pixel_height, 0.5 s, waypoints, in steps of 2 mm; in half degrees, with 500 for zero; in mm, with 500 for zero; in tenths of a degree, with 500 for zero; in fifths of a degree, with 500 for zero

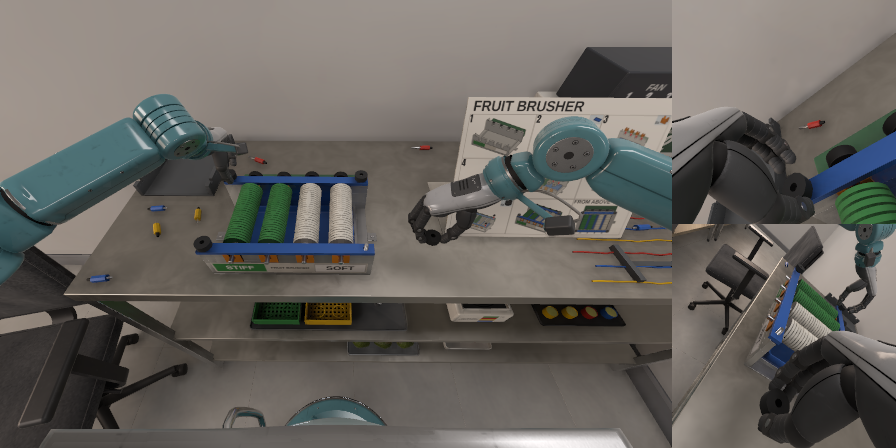R 179 386 279, 0 100 0, -98 0 22, 22, tips 16 27 124, 24 64 125, 7 64 125. L -246 385 465, -2 99 12, 19 12 -97, 38, tips 16 -19 125, 24 -72 126, 6 -72 125. Base. Head 0 52. Camera 1358, 0 78 62, 100 0 0

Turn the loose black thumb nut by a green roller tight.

R432234486500500500485t501512497i499496499m500493498 L221165486500500500489t498497499i500500500m500500500 B500500500
